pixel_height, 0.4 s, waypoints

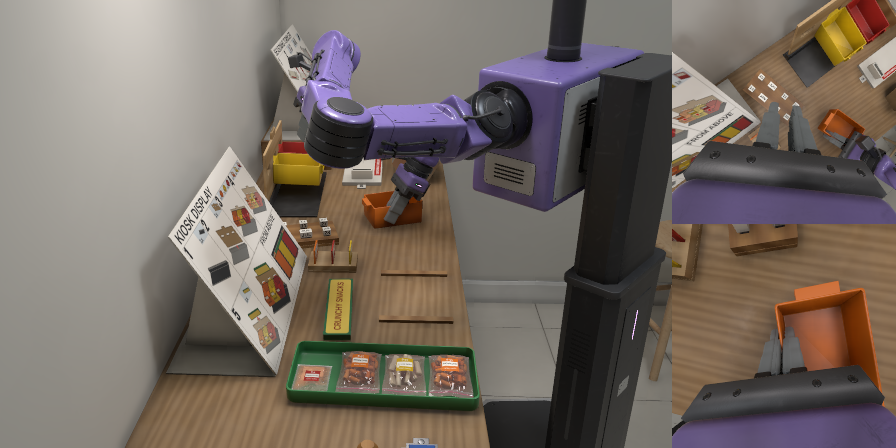R 109 697 1487, -49 87 -12, -24 0 97, 7. L -74 452 1400, -31 87 39, 77 0 63, 18. Base. Camera 725, -1 43 90, 100 3 0

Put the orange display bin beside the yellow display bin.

R389203059500500500493 L307132273
